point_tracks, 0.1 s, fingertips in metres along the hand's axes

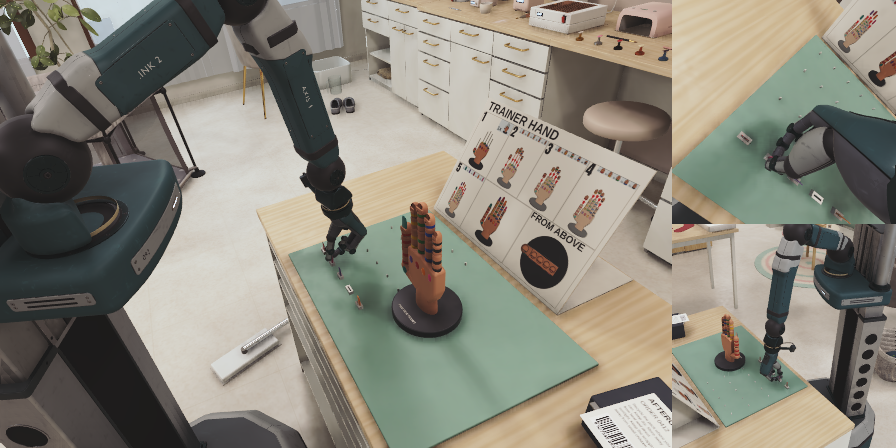R 2 74 1025, -34 84 43, 86 9 50, 0, tips 19 31 126, 20 42 117, 5 40 64. Base. Camera 685, -12 -80 -58
0: (355.1, 210.8, 0.973)
1: (332.3, 255.3, 1.020)
2: (339.8, 255.8, 1.030)
3 thumb: (0.019, 0.031, 0.126)
4 index: (0.020, 0.042, 0.117)
5 middle: (0.005, 0.040, 0.064)
base: (0.000, 0.000, 0.000)

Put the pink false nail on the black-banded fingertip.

0: (355.5, 210.1, 0.972)
1: (332.6, 254.6, 1.019)
2: (340.2, 255.1, 1.029)
3 thumb: (0.020, 0.038, 0.124)
4 index: (0.020, 0.039, 0.114)
